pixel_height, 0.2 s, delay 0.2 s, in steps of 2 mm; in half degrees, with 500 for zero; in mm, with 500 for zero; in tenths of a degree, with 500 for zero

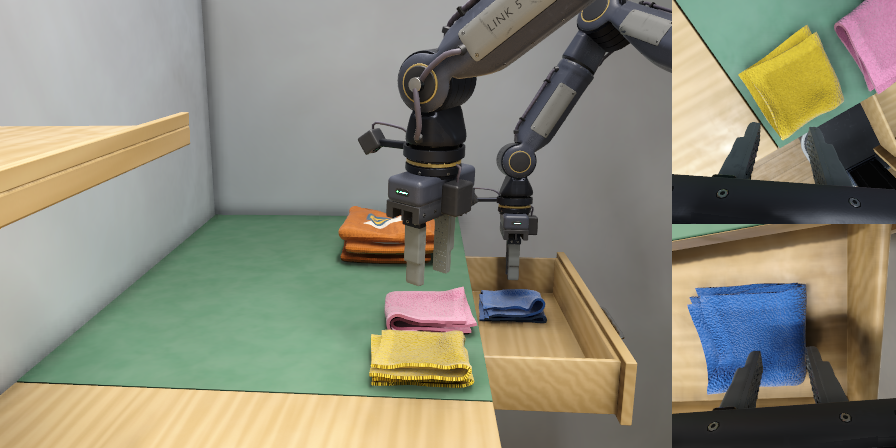R 347 456 1362, -2 100 -10, 16 10 98, 40. L 106 266 812, -2 100 8, 68 -5 73, 43. Base. Camera 1192, 0 25 97, 100 2 0

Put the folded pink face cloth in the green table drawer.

R512262378503504500500 L415261458502528495500 B500500500
